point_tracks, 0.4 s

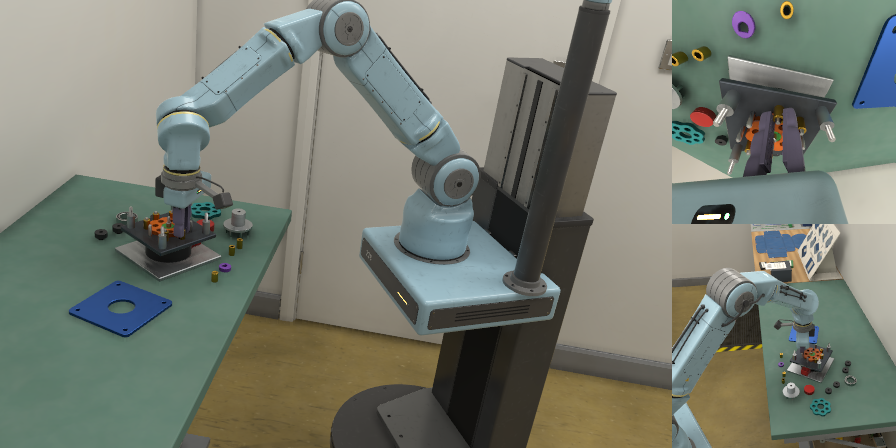R -278 8 1326, -11 89 44, -30 39 -87, 11. Base. Camera 692, 11 -89 -44
0: (180.9, 165.5, 1.274)
1: (183.6, 224.3, 1.340)
2: (175.2, 231.1, 1.313)
base: (0.000, 0.000, 0.000)

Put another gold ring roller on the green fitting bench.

0: (181.3, 153.8, 1.264)
1: (183.6, 213.9, 1.329)
2: (176.0, 219.9, 1.304)
